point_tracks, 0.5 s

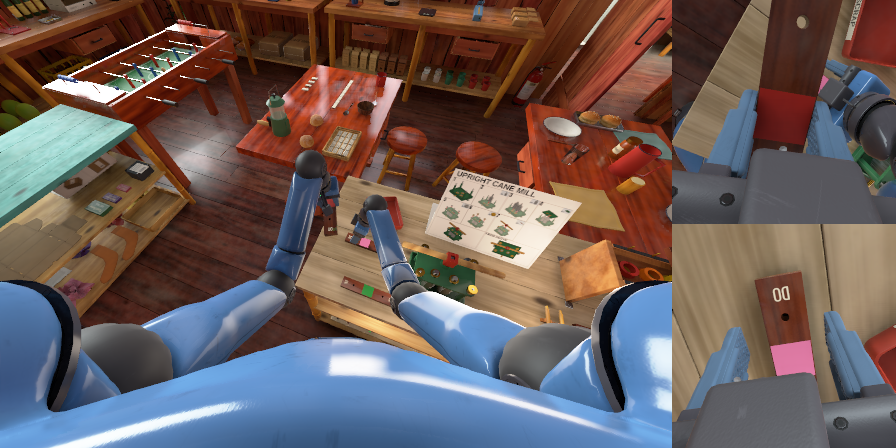R 87 42 936, -19 46 87, 38 -78 50, 61. L -24 -73 761, 17 32 93, 98 -14 -13, 42. Base. Head 0 57. Camera 1674, 0 -54 -84
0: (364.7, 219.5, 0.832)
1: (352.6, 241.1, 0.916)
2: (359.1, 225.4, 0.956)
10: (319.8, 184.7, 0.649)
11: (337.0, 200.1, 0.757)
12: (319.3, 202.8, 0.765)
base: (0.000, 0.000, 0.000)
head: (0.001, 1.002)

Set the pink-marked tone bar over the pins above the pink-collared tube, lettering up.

0: (364.0, 224.1, 0.858)
1: (352.5, 244.1, 0.943)
2: (358.4, 229.9, 0.981)
10: (319.9, 184.7, 0.648)
11: (335.6, 200.3, 0.757)
12: (320.7, 202.6, 0.764)
